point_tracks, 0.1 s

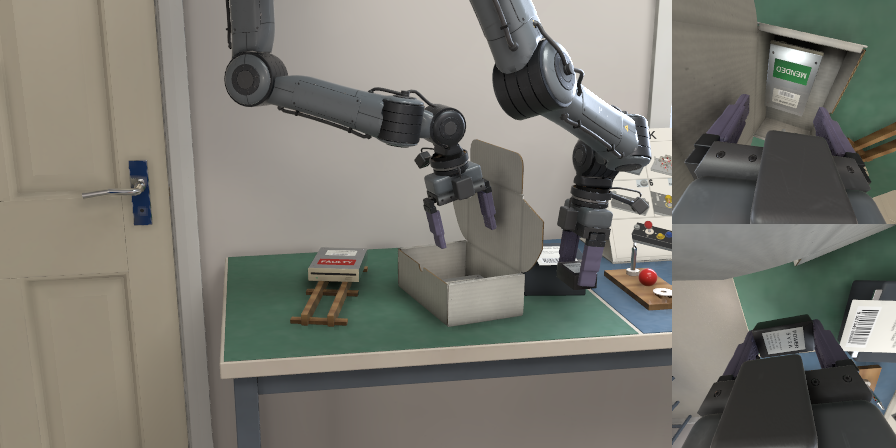R 428 85 1508, -11 96 24, -16 -26 95, 75. L 240 14 1573, 25 91 33, -92 33 -22, 94. Base. Camera 584, -2 -96 -27
0: (587.6, 205.3, 1.479)
1: (587.2, 279.1, 1.462)
2: (564.2, 262.5, 1.553)
10: (450.8, 170.3, 1.533)
11: (436.8, 240.7, 1.561)
12: (490.8, 220.1, 1.586)
base: (0.000, 0.000, 0.000)

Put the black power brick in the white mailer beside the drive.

0: (587.8, 202.5, 1.478)
1: (586.0, 275.5, 1.466)
2: (565.2, 260.8, 1.547)
10: (450.7, 170.4, 1.534)
11: (436.7, 240.7, 1.561)
12: (490.8, 220.2, 1.586)
